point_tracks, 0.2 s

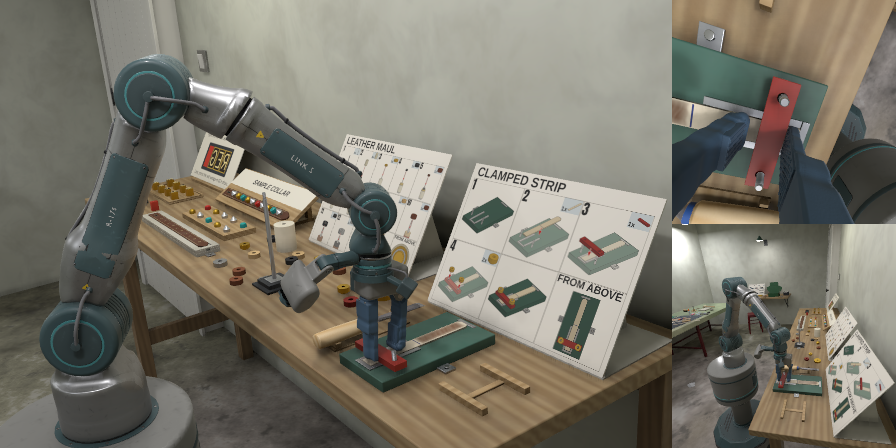R 64 215 1200, 3 96 27, -85 16 -51, 36. Camera 1434, -9 -95 -30
0: (371.6, 283.2, 1.168)
1: (386.0, 345.6, 1.215)
2: (358.8, 354.1, 1.186)

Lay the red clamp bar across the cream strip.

0: (367.1, 264.6, 1.168)
1: (381.7, 327.8, 1.214)
2: (354.2, 335.7, 1.186)
